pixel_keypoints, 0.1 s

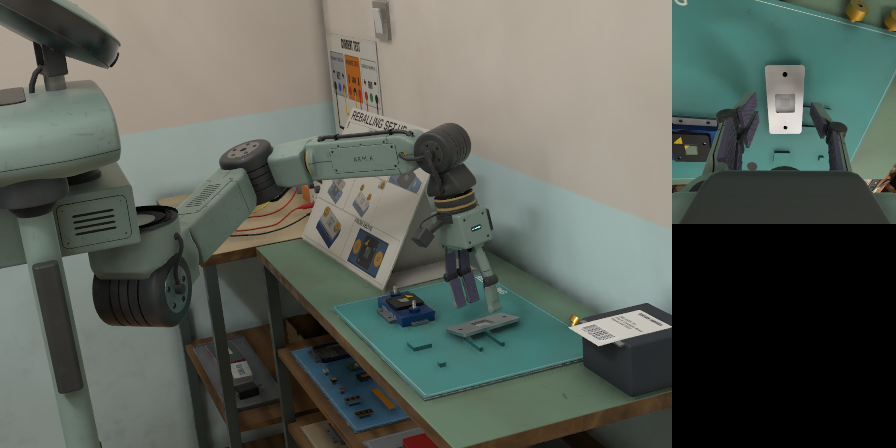R 225 117 1636, 25 95 20, 43 7 -90, 68. Camera 638, -11 -96 -27

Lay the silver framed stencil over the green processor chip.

R632506503627610499658622499
